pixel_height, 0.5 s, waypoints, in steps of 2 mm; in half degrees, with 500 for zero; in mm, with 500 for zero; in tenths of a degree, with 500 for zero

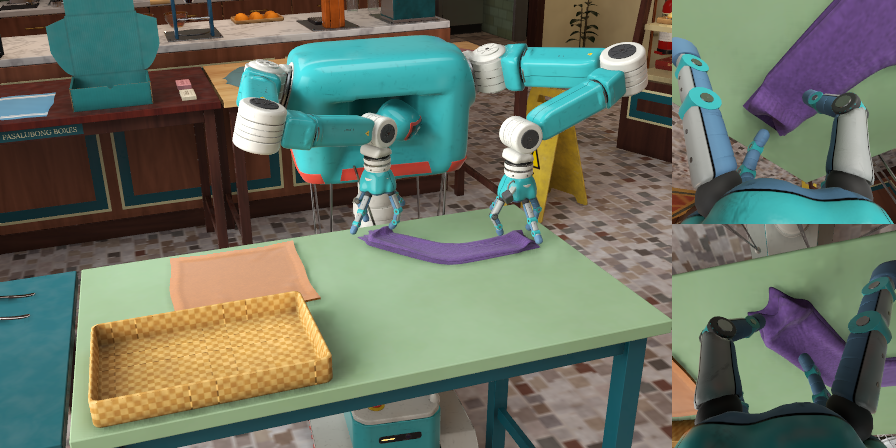R 70 680 1571, 1 100 0, 78 0 -62, 57, tips 0 -35 123, 95 0 110, 0 35 123, -95 0 110. L 368 685 1515, 0 100 0, -95 0 -32, 57, tips 0 35 123, 94 0 110, 0 -35 123, -96 0 108. Base. Camera 1487, -2 40 92, 100 4 0

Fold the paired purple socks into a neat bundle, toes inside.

R379231390500499501501t500500500i501500500m500500500r499500500 L514238387499499500501t500500500i502500498m500500500r500500500 B500500500
